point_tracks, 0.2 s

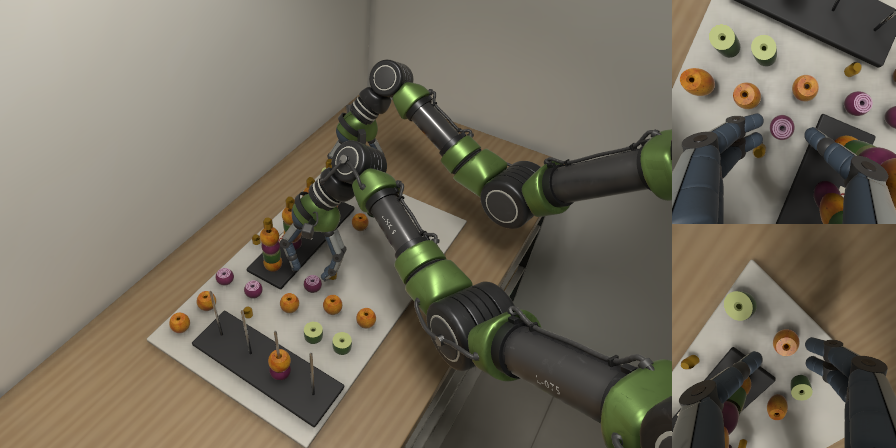R 45 -127 1289, 0 70 71, 97 -18 18, 47, tips 0 -33 145, 12 31 147, -12 31 147. L -47 84 1082, -9 89 44, -96 -19 19, 45, tips 0 32 145, 12 -31 147, -12 -31 147. Base. Camera 900, 0 -70 -71
0: (356.1, 125.2, 1.203)
1: (340.7, 170.6, 1.283)
2: (368.5, 165.9, 1.294)
3: (0.000, -0.033, 0.145)
4: (0.012, 0.031, 0.147)
5: (-0.012, 0.031, 0.147)
10: (315.3, 210.1, 1.030)
11: (294.8, 262.6, 1.089)
12: (326.8, 269.5, 1.076)
13: (0.000, 0.032, 0.145)
14: (0.012, -0.031, 0.147)
15: (-0.012, -0.031, 0.147)
base: (0.000, 0.000, 0.000)

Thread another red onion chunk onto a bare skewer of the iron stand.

0: (356.0, 125.2, 1.203)
1: (340.6, 170.5, 1.283)
2: (368.4, 165.9, 1.294)
4: (0.012, 0.032, 0.147)
10: (315.7, 215.6, 1.039)
11: (296.5, 267.7, 1.098)
12: (325.9, 274.0, 1.086)
13: (0.000, 0.028, 0.145)
14: (0.012, -0.027, 0.147)
15: (-0.012, -0.027, 0.147)
